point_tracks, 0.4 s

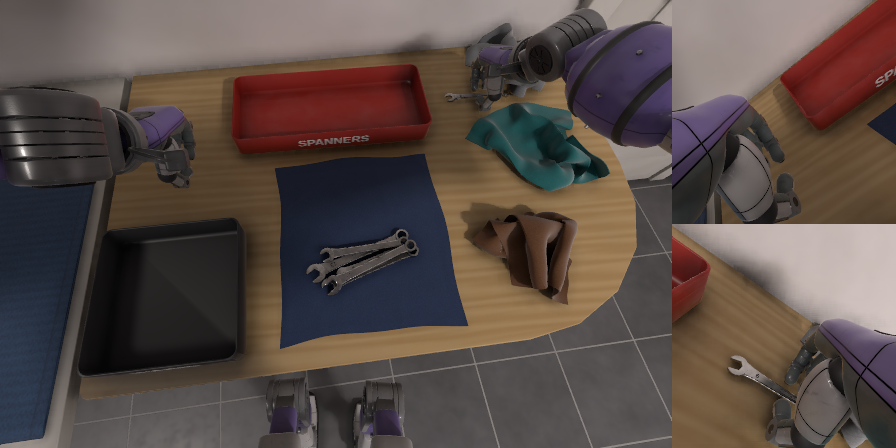R 281 -253 657, 0 40 92, -8 -91 40, 9, tips 18 30 106, 17 65 108, 7 43 74, -10 40 66. L -215 -83 483, 0 41 91, 5 91 -41, 6, tips 18 -32 107, 18 -62 108, 6 -44 74, -10 -40 66. Base. Head 0 66. Camera 495, 0 -41 -91
0: (503.6, 42.7, 0.548)
1: (477.1, 102.4, 0.652)
2: (473.5, 91.4, 0.663)
3: (0.018, 0.030, 0.106)
4: (0.017, 0.065, 0.108)
5: (0.007, 0.043, 0.074)
6: (-0.010, 0.040, 0.066)
10: (146.5, 106.9, 0.374)
11: (187.9, 173.9, 0.478)
12: (190.2, 159.3, 0.489)
13: (0.018, -0.032, 0.107)
14: (0.018, -0.062, 0.108)
15: (0.006, -0.044, 0.074)
16: (-0.010, -0.040, 0.066)
base: (0.000, 0.000, 0.000)
head: (-0.001, 1.153)

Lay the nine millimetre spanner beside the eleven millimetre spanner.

0: (502.9, 43.9, 0.550)
1: (476.5, 102.9, 0.654)
2: (473.2, 92.6, 0.665)
3: (0.018, 0.031, 0.106)
4: (0.018, 0.062, 0.107)
5: (0.006, 0.043, 0.074)
10: (146.7, 107.0, 0.374)
11: (188.1, 174.0, 0.478)
12: (190.3, 159.4, 0.489)
14: (0.018, -0.062, 0.107)
16: (-0.010, -0.041, 0.066)
head: (-0.001, 1.150)
